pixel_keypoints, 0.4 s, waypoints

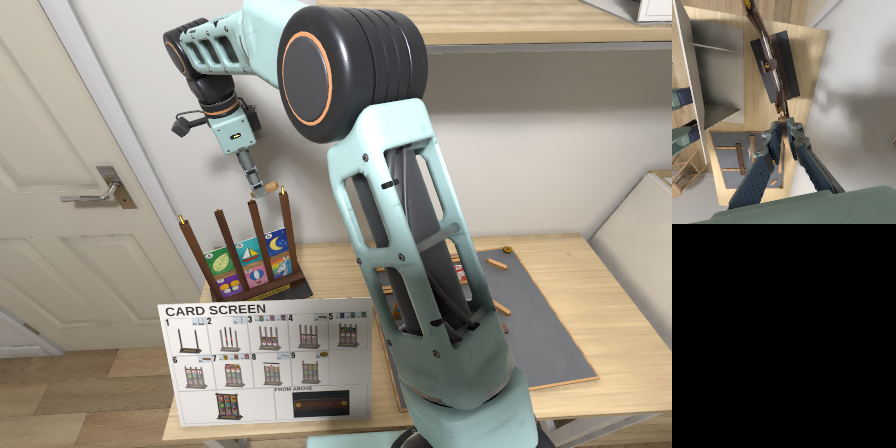R -170 -82 699, 14 64 75, -43 -65 63, 12. Base. Camera 830, 0 -69 -72

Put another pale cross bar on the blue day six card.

R403382518424453522422445511 B500500500
